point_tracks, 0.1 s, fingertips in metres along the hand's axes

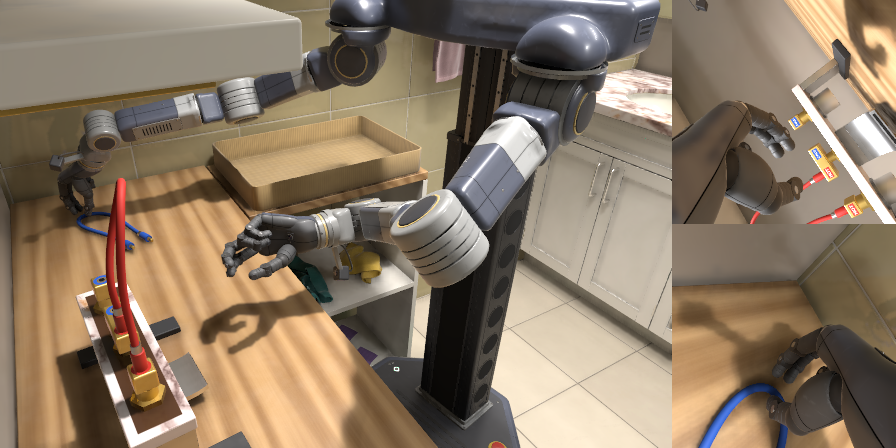R -597 -34 1231, 0 86 51, -90 -22 39, 21, tips 15 30 123, 24 65 125, 7 67 124, -10 40 65, -21 39 59. L -144 72 816, -46 44 -77, 89 23 -40, 29, tips 15 -25 124, 24 -69 125, 7 -69 125, -10 -40 66, -21 -39 59. Base. Camera 1432, 0 -86 -50
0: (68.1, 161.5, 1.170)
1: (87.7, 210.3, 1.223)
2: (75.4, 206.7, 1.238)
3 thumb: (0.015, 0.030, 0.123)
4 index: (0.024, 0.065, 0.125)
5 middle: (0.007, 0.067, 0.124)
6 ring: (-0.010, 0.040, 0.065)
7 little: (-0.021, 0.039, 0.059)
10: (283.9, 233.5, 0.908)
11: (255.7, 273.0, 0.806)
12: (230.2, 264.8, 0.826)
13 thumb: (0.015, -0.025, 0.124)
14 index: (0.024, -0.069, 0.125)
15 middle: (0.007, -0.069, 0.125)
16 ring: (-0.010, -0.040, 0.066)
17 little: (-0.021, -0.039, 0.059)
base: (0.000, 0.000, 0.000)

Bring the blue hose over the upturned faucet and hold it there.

0: (69.6, 166.2, 1.175)
1: (88.5, 214.6, 1.229)
2: (77.0, 211.1, 1.243)
3 thumb: (0.015, 0.030, 0.124)
4 index: (0.024, 0.064, 0.125)
5 middle: (0.007, 0.065, 0.125)
10: (284.0, 233.4, 0.909)
11: (255.8, 272.8, 0.806)
12: (230.3, 264.6, 0.826)
13 thumb: (0.014, -0.025, 0.124)
16 ring: (-0.010, -0.040, 0.065)
